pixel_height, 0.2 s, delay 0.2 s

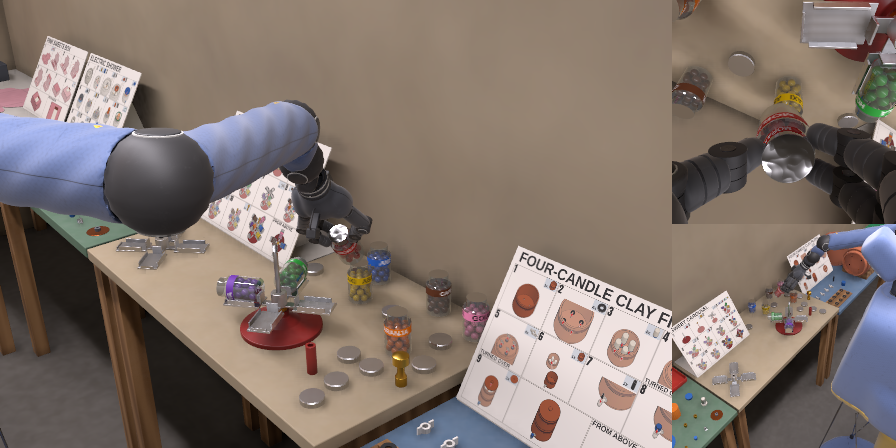R -25 686 1475, 21 79 57, -94 1 33, 30, tips 0 -25 175, 15 27 179, -15 27 179. Base. Camera 899, -2 41 91, 100 5 0

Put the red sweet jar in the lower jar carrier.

R300247217532495491485t500524491i500473489m500476491 B500500500
